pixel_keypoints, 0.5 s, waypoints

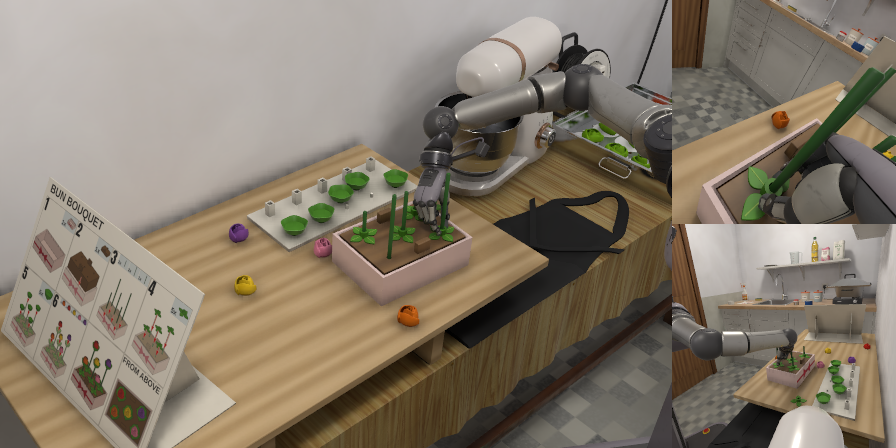R 207 5 1618, 29 87 40, -60 49 -63, 5, tips 13 28 105, 13 53 105, 5 37 56, -8 35 50. Base. Camera 1167, 2 -80 -59

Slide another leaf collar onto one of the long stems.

R589418498608494499599505497t500498500i500502500m500500499r500500500 B500500500
